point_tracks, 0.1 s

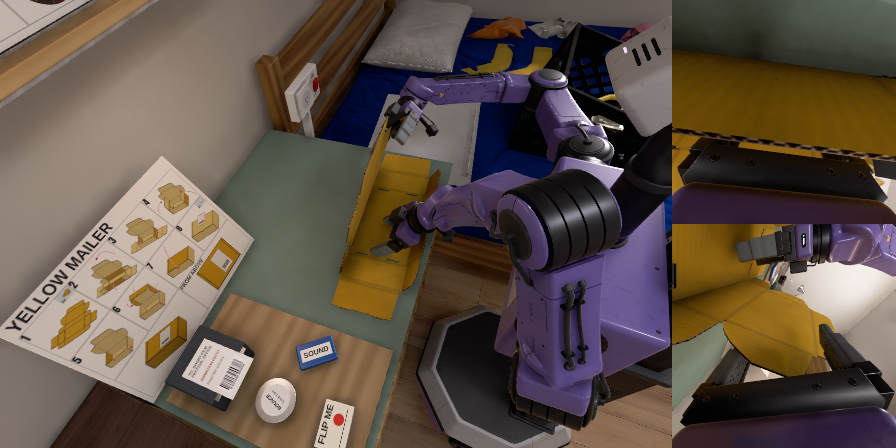R 129 -195 877, -45 79 -42, 49 -17 -86, 94. L 119 29 878, -50 29 82, -40 76 -52, 90. Base. Camera 751, -10 -59 -80
0: (404.1, 113.2, 0.927)
1: (373.3, 152.7, 0.926)
2: (401.3, 136.2, 0.829)
10: (415.4, 220.4, 0.781)
11: (375.2, 252.3, 0.850)
12: (389.5, 218.3, 0.907)
base: (0.000, 0.000, 0.000)

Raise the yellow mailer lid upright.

0: (387.1, 100.1, 0.965)
1: (359.5, 140.0, 0.968)
2: (376.6, 116.8, 0.865)
10: (413.1, 223.8, 0.791)
11: (374.4, 255.5, 0.862)
12: (389.1, 221.7, 0.919)
